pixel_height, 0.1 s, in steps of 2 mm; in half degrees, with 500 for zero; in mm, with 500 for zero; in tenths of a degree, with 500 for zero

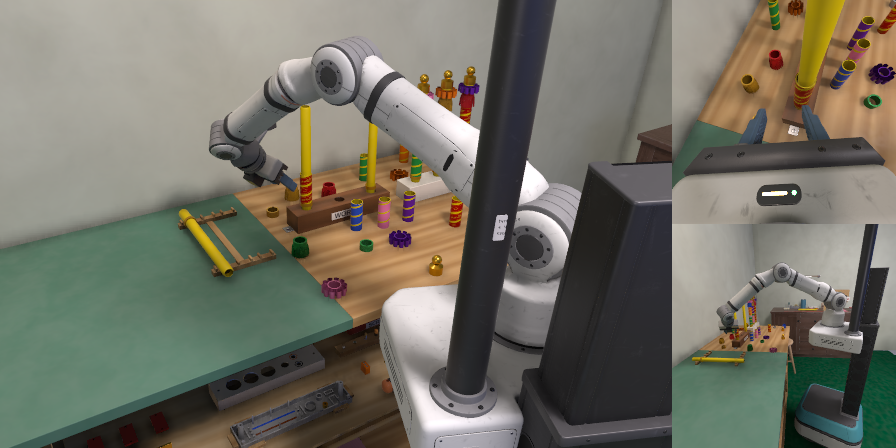R -118 642 1299, 45 70 55, 78 -1 -63, 50. Base. Camera 1547, 1 50 86, 100 -1 0

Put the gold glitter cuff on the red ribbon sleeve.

R266189434500489500500
